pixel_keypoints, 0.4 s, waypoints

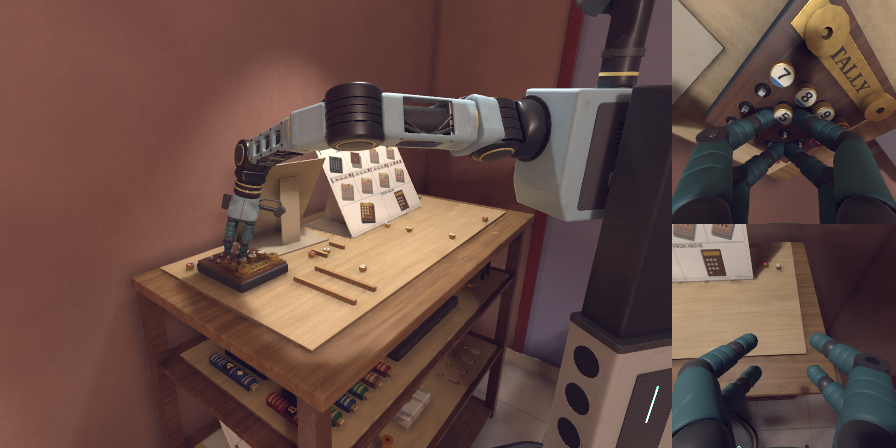R 610 -151 1258, -59 40 70, 66 -25 71, 49, tips 19 -32 131, 19 32 131, -19 32 131, -19 -32 131. L -231 58 915, -25 92 30, 7 32 -94, 13, tips 19 13 131, 19 -16 130, -19 -5 130, -19 5 130. Base. Camera 418, 0 -95 -33

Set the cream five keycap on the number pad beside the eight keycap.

R726399500685431503691425498i500500500m500500500r500499500 L410464501399540508400535495t500488496i500519491m500517490r500483490 B500500500
